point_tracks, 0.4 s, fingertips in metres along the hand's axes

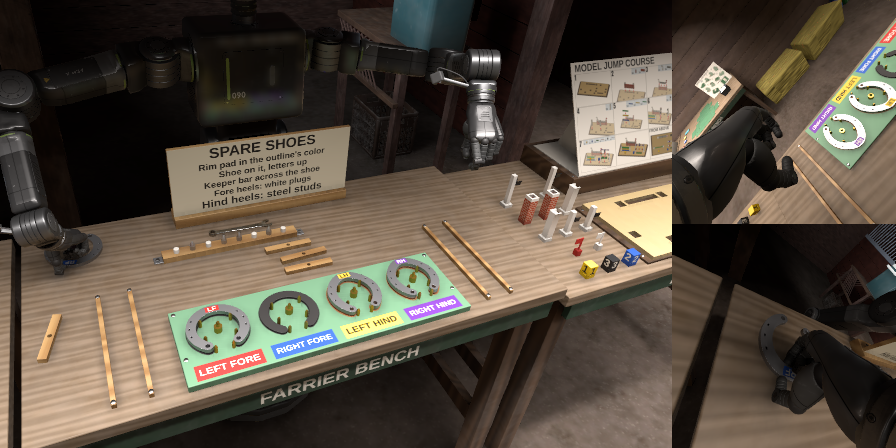R -648 102 1352, -7 81 59, 0 -59 81, 9, tips 17 29 107, 18 63 108, 6 44 74, -10 40 66, -21 39 59. L 302 -135 1276, -8 81 58, -7 -59 81, 19, tips 17 -23 106, 17 -71 108, 6 -44 74, -10 -40 66, -22 -39 59. Base. Camera 920, 7 -81 -59
0: (55.2, 225.3, 1.281)
1: (64.0, 269.2, 1.340)
2: (68.6, 261.6, 1.363)
3 thumb: (0.017, 0.029, 0.107)
4 index: (0.018, 0.063, 0.108)
5 middle: (0.006, 0.044, 0.074)
6 ring: (-0.010, 0.040, 0.066)
7 little: (-0.021, 0.039, 0.059)
10: (479.5, 115.3, 1.206)
11: (465.3, 159.5, 1.292)
12: (469.7, 168.1, 1.260)
13 thumb: (0.017, -0.023, 0.106)
14 index: (0.017, -0.071, 0.108)
15 middle: (0.006, -0.044, 0.074)
16 ring: (-0.010, -0.040, 0.066)
17 little: (-0.022, -0.039, 0.059)
base: (0.000, 0.000, 0.000)

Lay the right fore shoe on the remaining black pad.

0: (55.2, 225.8, 1.281)
1: (64.7, 268.5, 1.344)
2: (67.9, 263.1, 1.360)
3 thumb: (0.021, 0.054, 0.092)
4 index: (0.023, 0.038, 0.091)
5 middle: (0.006, 0.044, 0.071)
6 ring: (-0.010, 0.040, 0.063)
7 little: (-0.021, 0.039, 0.056)
10: (479.5, 115.4, 1.206)
11: (465.2, 159.6, 1.292)
12: (469.7, 168.2, 1.260)
13 thumb: (0.016, -0.023, 0.107)
16 ring: (-0.010, -0.040, 0.065)
17 little: (-0.021, -0.039, 0.059)
